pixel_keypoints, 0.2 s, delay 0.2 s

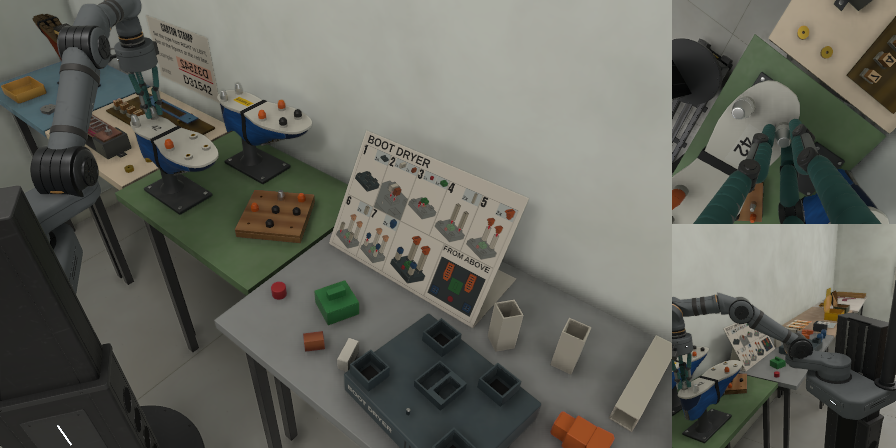R -528 -326 1576, 4 77 64, -59 -50 64, 21. Base. Camera 992, -4 -76 -65

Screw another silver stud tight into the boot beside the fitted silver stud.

R306272500315334501319326499 B500500500
